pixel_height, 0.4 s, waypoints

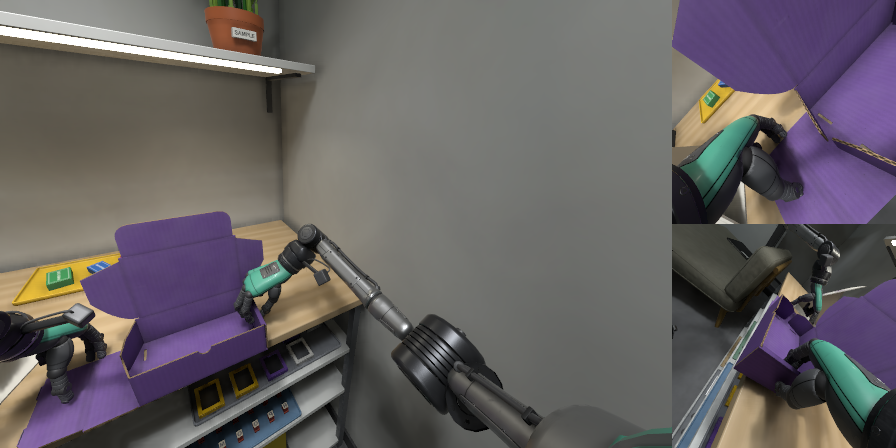R -155 446 442, -20 98 0, -86 -18 -47, 7, tips 15 40 123, 23 61 125, 6 63 124, -10 43 57, -21 42 52. L -438 470 306, 8 99 -10, 30 -12 -94, 73, tips 15 -3 125, 23 -92 125, 6 -90 125, -10 -40 66, -21 -39 59. Base. Head -26 17. Camera 490, 3 42 91, 100 -6 0

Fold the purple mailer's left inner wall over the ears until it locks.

R256314044500500500493t501504499i500499500m500499500r500500500l500500499 L081375017499500499498t500500500i500503500m501501501l500500500 B500500500
